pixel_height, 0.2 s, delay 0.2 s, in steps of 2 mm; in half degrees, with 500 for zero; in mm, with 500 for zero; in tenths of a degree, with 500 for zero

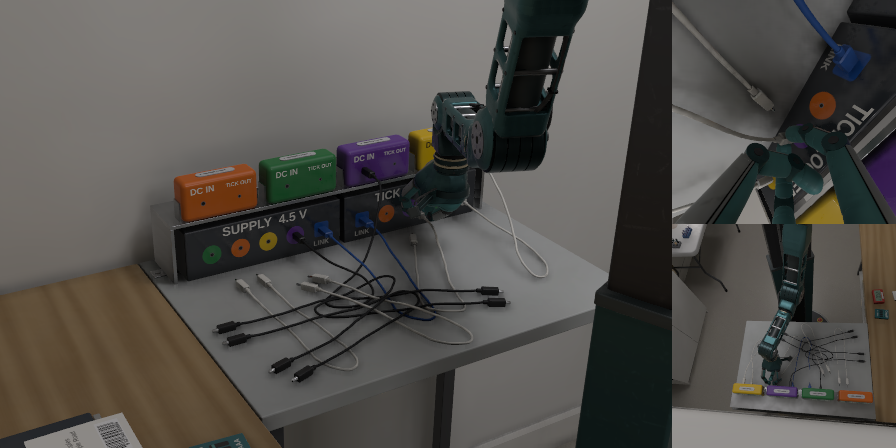R 158 699 1533, -27 77 58, -32 -64 70, 20, tips 0 29 106, 10 6 151, -12 7 153. Base. Camera 1563, 0 43 90, 100 0 0

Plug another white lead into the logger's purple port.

R416209433500500500485t500500499i482490487m516490490 B500500500
